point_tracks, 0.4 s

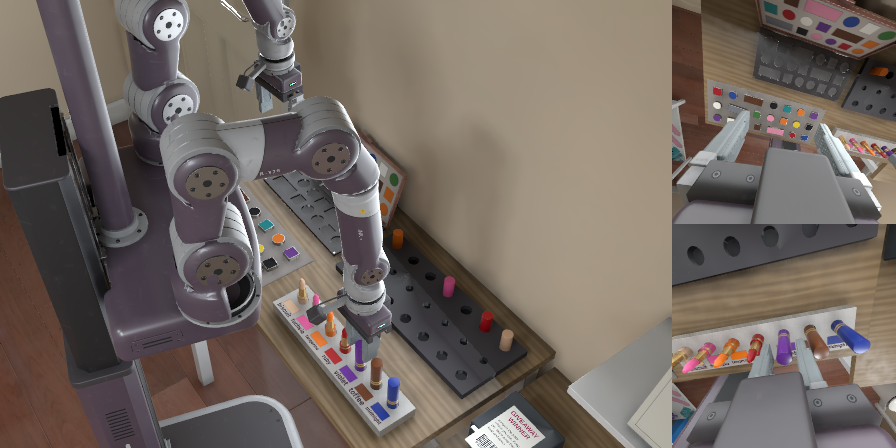R 47 216 1438, 0 71 71, 57 58 -58, 34. L -111 -216 1638, 1 70 71, 64 54 -55, 94. Base. Camera 1260, -1 -71 -71
0: (363.0, 301.4, 1.353)
1: (352.5, 334.5, 1.454)
2: (370.5, 354.8, 1.422)
10: (276.3, 66.2, 1.553)
11: (297.2, 129.6, 1.607)
12: (263.4, 103.1, 1.669)
base: (0.000, 0.000, 0.000)

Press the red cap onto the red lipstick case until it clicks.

0: (397.1, 279.7, 1.348)
1: (384.1, 314.5, 1.448)
2: (402.9, 334.4, 1.417)
10: (275.8, 66.1, 1.553)
11: (296.7, 129.5, 1.607)
12: (263.0, 103.1, 1.669)
